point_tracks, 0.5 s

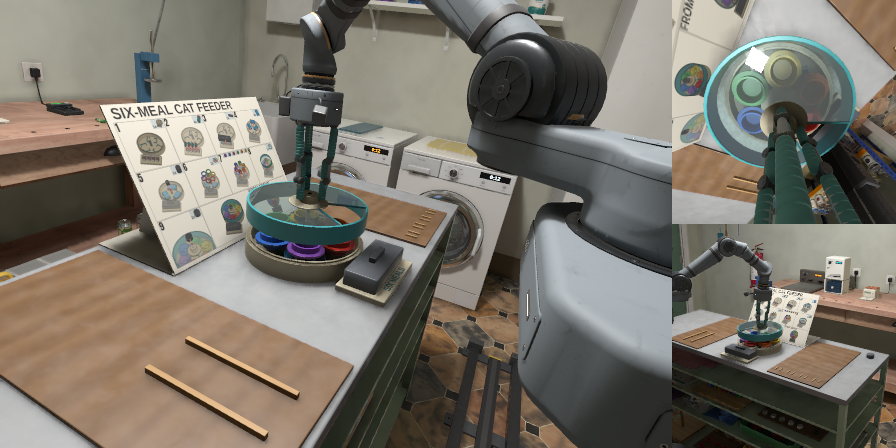R -54 -68 821, -10 94 31, 65 -18 74, 37. Base. Camera 409, 13 -91 -39
0: (313.5, 130.8, 0.783)
1: (298.7, 191.6, 0.800)
2: (318.0, 188.4, 0.842)
base: (0.000, 0.000, 0.000)

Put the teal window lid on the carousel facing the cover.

0: (313.4, 138.5, 0.786)
1: (300.5, 198.7, 0.806)
2: (316.3, 195.6, 0.841)
